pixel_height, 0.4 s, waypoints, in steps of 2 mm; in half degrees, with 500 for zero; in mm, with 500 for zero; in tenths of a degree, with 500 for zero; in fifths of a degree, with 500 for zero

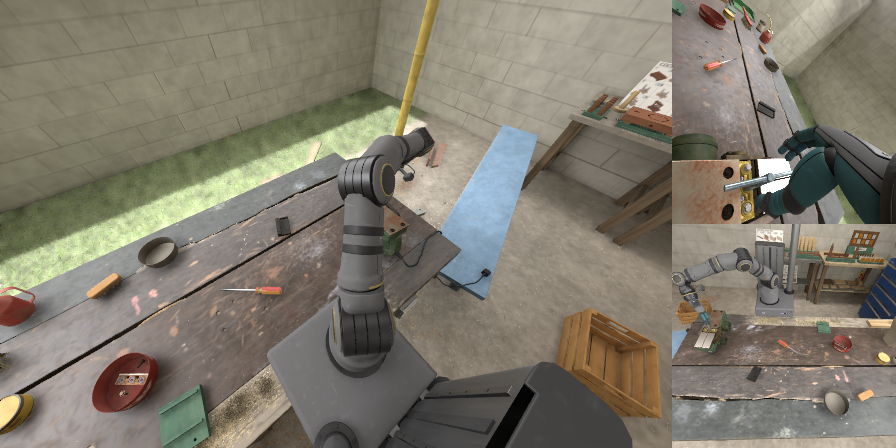R 127 535 579, 1 100 0, -97 1 25, 53, tips 13 6 104, 20 71 105, 5 72 105. Base. Head -38 52. Camera 1560, 0 78 62, 100 0 0

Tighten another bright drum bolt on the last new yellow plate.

R371192503499495500499t500500500i500500500m500500500 B500500500 E500500
